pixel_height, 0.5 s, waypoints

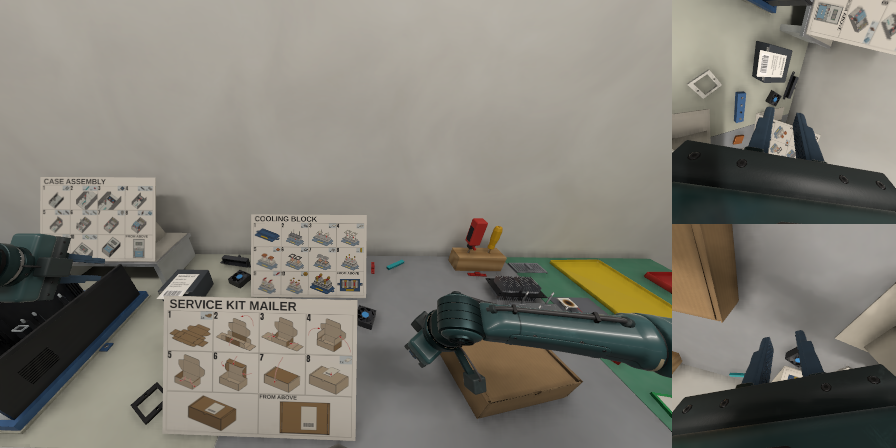R 195 505 303, 0 94 34, -82 19 -54, 30. L -522 327 366, 1 69 72, 1 -72 69, 26. Base. Camera 646, 0 50 86, 100 0 0

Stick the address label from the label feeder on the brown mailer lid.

R420346141 L140297147509500500500 B500500500
